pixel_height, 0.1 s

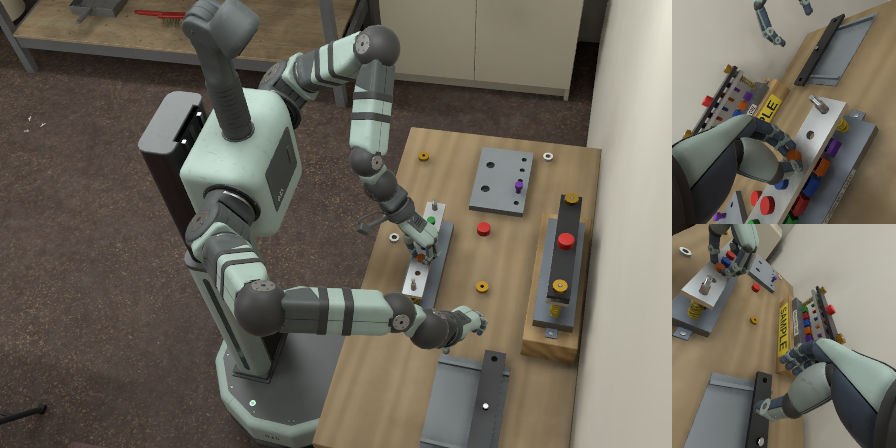R 77 1305 717, 0 100 0, 72 0 69, 58, tips 13 4 105, 17 74 105, 3 75 106, -10 75 102. L 18 1347 947, -2 100 0, -85 -2 52, 14, tips 12 -25 105, 20 -51 105, 6 -52 106, -8 -35 49. Base. Camera 1461, -10 78 61, 99 13 0

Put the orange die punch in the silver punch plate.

R457336156500500500501t500500500i500500500m500500500r500500500 L420255112500500500486t500497499i499501499m500501499r500501502 B500500500
